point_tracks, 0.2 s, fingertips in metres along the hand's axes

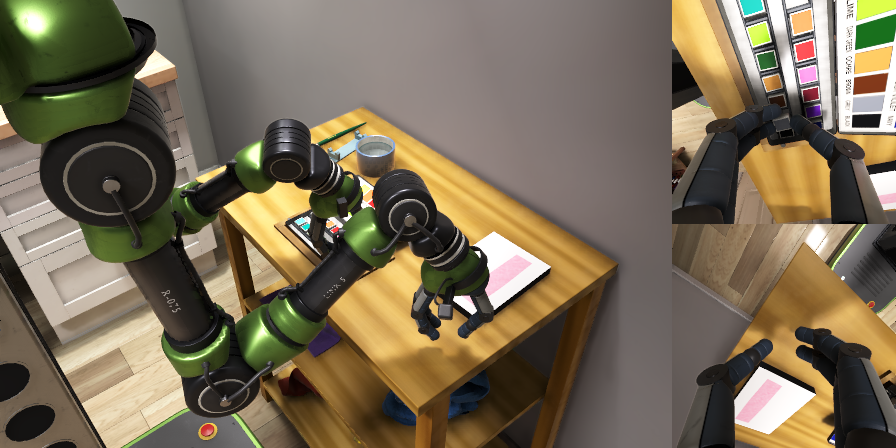R 167 152 902, 6 76 65, -98 -9 20, 25, tips 0 -21 145, 12 21 147, -12 20 147. L 7 42 1090, 6 76 64, 95 -24 19, 11, tips 0 15 145, 12 -12 145, -12 -15 147. Base. Camera 771, -6 -76 -65
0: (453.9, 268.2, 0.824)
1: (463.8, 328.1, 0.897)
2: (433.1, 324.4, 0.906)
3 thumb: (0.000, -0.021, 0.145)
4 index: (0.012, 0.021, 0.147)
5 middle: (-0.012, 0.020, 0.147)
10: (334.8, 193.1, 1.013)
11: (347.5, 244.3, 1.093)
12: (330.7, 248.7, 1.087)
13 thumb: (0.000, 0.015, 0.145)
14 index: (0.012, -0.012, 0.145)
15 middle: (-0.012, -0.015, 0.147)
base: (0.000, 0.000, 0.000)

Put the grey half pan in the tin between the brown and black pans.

0: (453.8, 268.3, 0.824)
1: (463.8, 328.2, 0.897)
2: (433.1, 324.4, 0.906)
3 thumb: (0.000, -0.022, 0.145)
4 index: (0.012, 0.020, 0.147)
5 middle: (-0.012, 0.021, 0.147)
10: (335.4, 193.1, 1.014)
11: (345.0, 245.1, 1.093)
12: (334.2, 247.8, 1.089)
13 thumb: (0.000, 0.012, 0.144)
14 index: (0.012, -0.012, 0.146)
15 middle: (-0.012, -0.011, 0.145)
